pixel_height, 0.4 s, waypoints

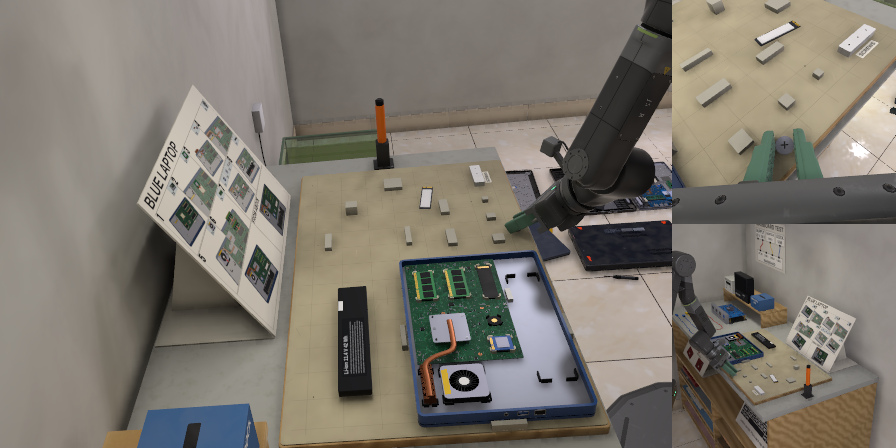R 254 693 1003, -55 68 48, 66 0 75, 19. Base. Camera 724, -5 55 83, 100 10 0

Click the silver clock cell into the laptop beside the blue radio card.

R515215057499499500498 B500500500
